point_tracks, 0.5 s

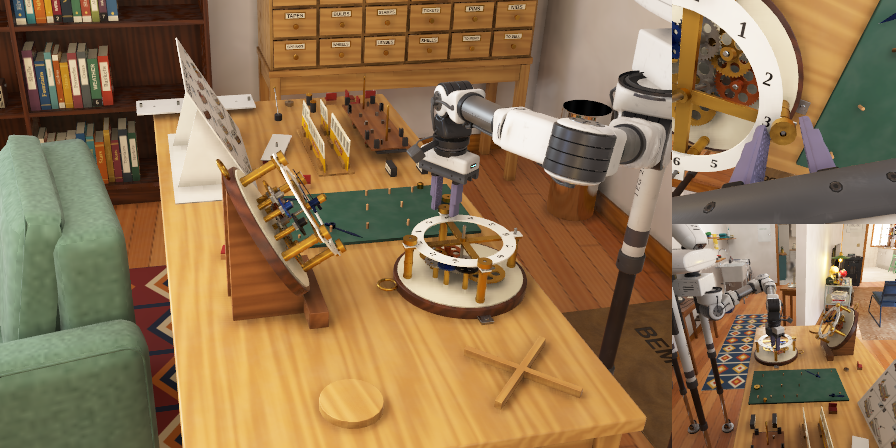R 217 -35 1627, -2 88 47, -71 -34 61, 33. Base. Camera 848, 2 -88 -48
0: (449.1, 149.7, 1.570)
1: (454.9, 209.9, 1.611)
2: (433.6, 201.1, 1.643)
base: (0.000, 0.000, 0.000)

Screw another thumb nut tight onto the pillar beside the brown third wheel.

0: (449.4, 149.6, 1.570)
1: (457.5, 207.8, 1.619)
2: (431.3, 203.1, 1.635)
